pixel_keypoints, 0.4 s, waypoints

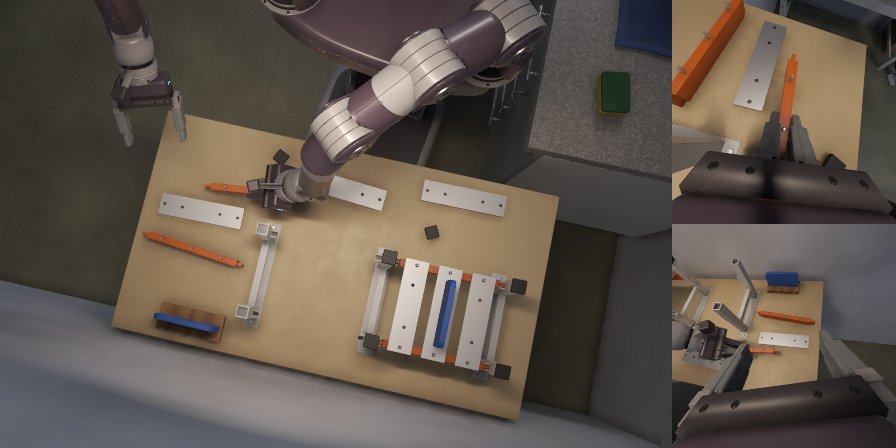R -351 -172 1269, 5 79 61, -100 7 -1, 94. L -184 -76 1484, -63 3 77, 11 -99 12, 15. Base. Camera 1522, 0 -13 -99

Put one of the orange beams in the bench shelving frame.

R306282500 L443422394411422400410437401
